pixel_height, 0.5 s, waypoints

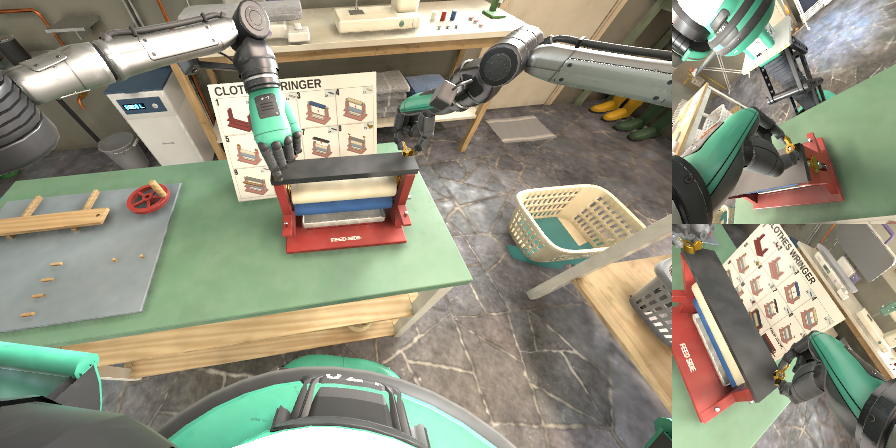R 148 327 429, 0 100 0, -62 0 78, 6, tips 5 31 123, 17 61 125, 7 44 72, -10 41 64, -22 40 58. L -120 327 363, 1 100 0, -31 1 95, 7, tips 23 -32 124, 15 -65 125, 7 -44 66, -10 -42 58, -22 -41 53. Base. Head 6 50. Camera 545, -1 82 58, 100 1 0

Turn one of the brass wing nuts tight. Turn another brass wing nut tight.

R407146218500501499502t510499501i498502500m500500501r500500501l501500501 L275169218500505501499t492501500i501502499m500500505r500501504l501501503 B500500500 E500498
